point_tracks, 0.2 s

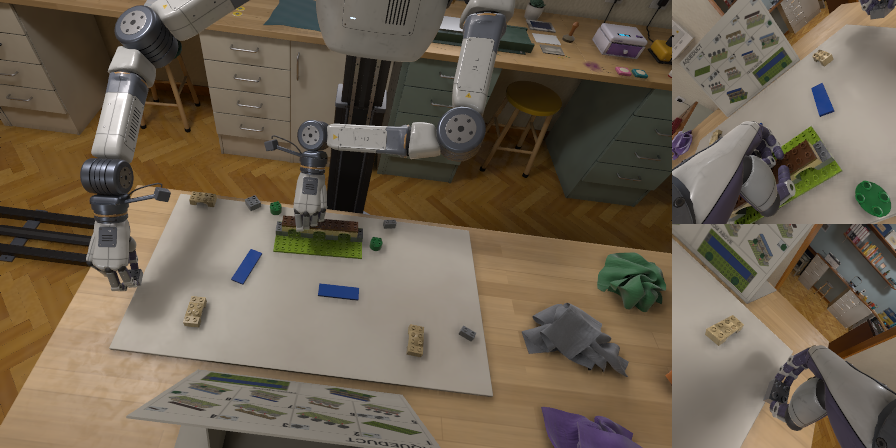R -444 111 873, -9 63 77, 5 78 -62, 26, tips 15 24 124, 24 64 126, 6 66 125, -10 43 56, -22 42 51. L -86 -3 1017, -10 63 77, 4 -77 64, 3, tips 17 -35 103, 19 -61 104, 6 -44 74, -10 -40 66, -21 -39 60. Base. Camera 851, 9 -62 -78
0: (111.7, 241.7, 0.780)
1: (133.2, 265.4, 0.888)
2: (127.4, 283.5, 0.859)
3: (0.015, 0.024, 0.124)
4: (0.024, 0.064, 0.126)
5: (0.006, 0.066, 0.125)
6: (-0.010, 0.043, 0.056)
7: (-0.022, 0.042, 0.051)
10: (303.0, 188.7, 0.925)
11: (301.4, 218.4, 1.024)
12: (300.6, 225.3, 1.010)
13: (0.017, -0.035, 0.103)
14: (0.019, -0.061, 0.104)
15: (0.006, -0.044, 0.074)
16: (-0.010, -0.040, 0.066)
17: (-0.021, -0.039, 0.060)
base: (0.000, 0.000, 0.000)

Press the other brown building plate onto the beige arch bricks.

0: (110.6, 243.6, 0.781)
1: (131.4, 269.7, 0.883)
2: (127.5, 282.1, 0.864)
3: (0.018, 0.054, 0.114)
4: (0.022, 0.048, 0.120)
5: (0.006, 0.053, 0.119)
6: (-0.010, 0.042, 0.056)
7: (-0.021, 0.041, 0.051)
10: (302.5, 195.1, 0.942)
11: (301.8, 223.6, 1.042)
12: (301.1, 229.7, 1.029)
13: (0.018, -0.038, 0.104)
14: (0.019, -0.058, 0.106)
15: (0.006, -0.044, 0.072)
16: (-0.010, -0.040, 0.063)
17: (-0.021, -0.039, 0.057)
